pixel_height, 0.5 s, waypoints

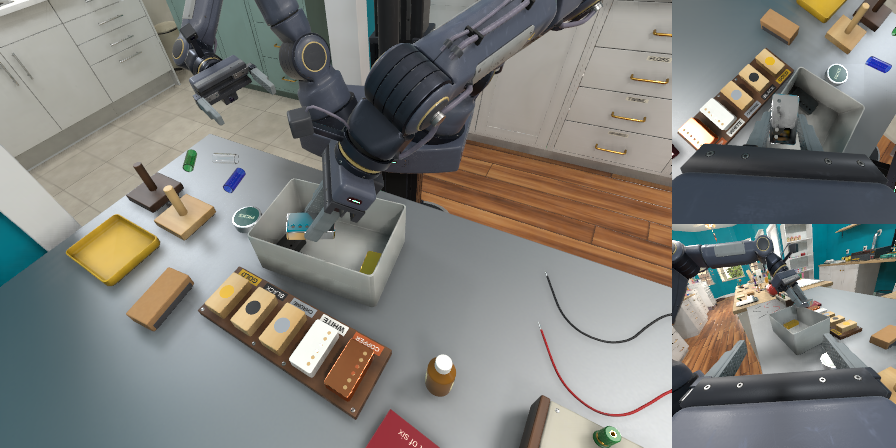R -218 325 636, 62 15 -77, -79 10 -61, 110. L -76 367 346, -57 82 -1, -5 -2 100, 37. Camera 502, -9 74 67, 99 12 0

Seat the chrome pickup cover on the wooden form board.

R244101177 L284271122504434500491
